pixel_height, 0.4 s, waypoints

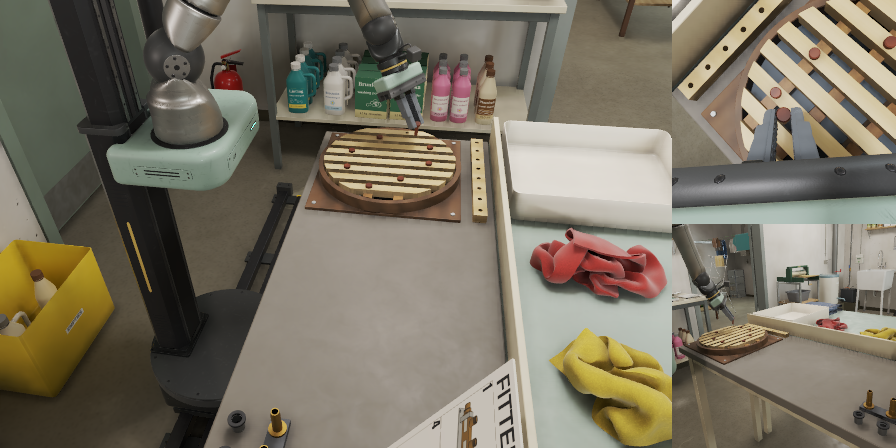R 169 598 1128, 37 86 -34, -77 8 -64, 13. Base. Camera 703, -1 62 78, 100 2 0

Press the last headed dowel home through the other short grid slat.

R405113092479488493487
